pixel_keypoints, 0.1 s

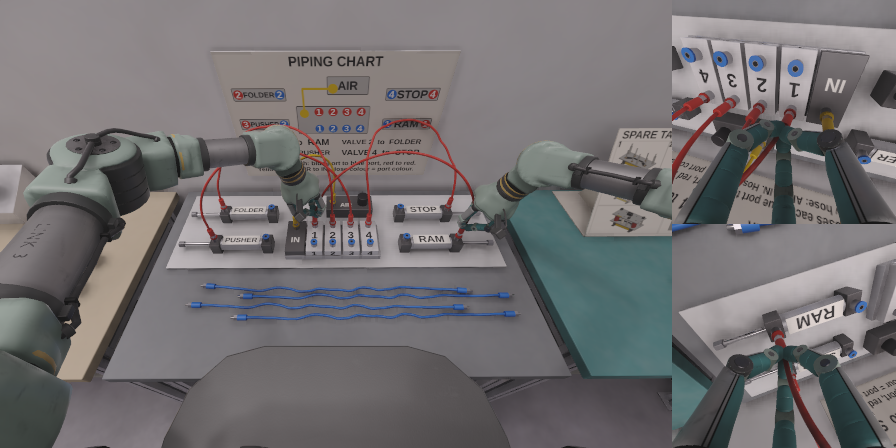R 333 0 725, -19 47 86, -68 -70 23, 1, tips 0 -8 148, 6 3 147, -9 7 148. L -61 -32 756, 22 50 84, -79 60 -15, 0, tips 0 2 142, 8 -2 147, -6 -4 147. Base. Head 0 50. Camera 671, 0 -64 -77

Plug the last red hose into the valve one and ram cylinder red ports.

R660463507633507504623495507t500518490i481490487m523485485 L462439500467491496485471504t500481487i465518467m535521465 B500500500
